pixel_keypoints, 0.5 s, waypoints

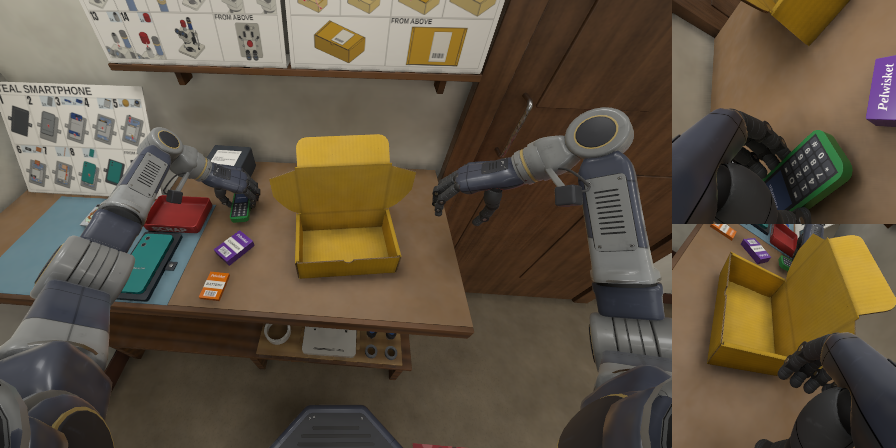R 250 -19 564, -5 62 78, -93 -31 19, 60, tips 15 9 124, 21 84 126, 4 84 125, -13 85 122, -28 87 109. L -265 -59 773, -2 47 88, -100 7 -6, 44, tips 15 -16 125, 21 -75 125, 4 -75 125, -12 -73 122, -27 -88 110. Base. Head 0 50. Camera 585, 0 -64 -77

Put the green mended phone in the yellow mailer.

R648417497639492500602477498t500501500i500500500m500500500r500499500 L375412351383460373405458372t501483497i500510498m500506499r500502499l500498500 B500500500
